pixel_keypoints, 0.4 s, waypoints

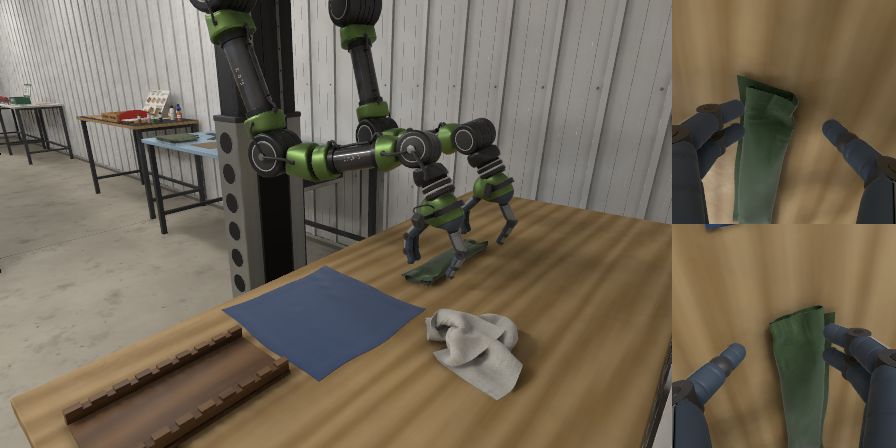R 198 81 871, -7 91 41, -72 -33 61, 69, tips 0 -44 145, 12 43 147, -12 42 146. L 360 22 1031, -7 91 40, 77 31 -56, 70, tips 0 44 145, 12 -43 147, -12 -43 146. Base. Camera 1279, -1 -94 -34

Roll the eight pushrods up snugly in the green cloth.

R604460553621549537582532543t500500500i500501499m500500500 L637440483652521468614507481t500500501i500499500m500500500 B500500500
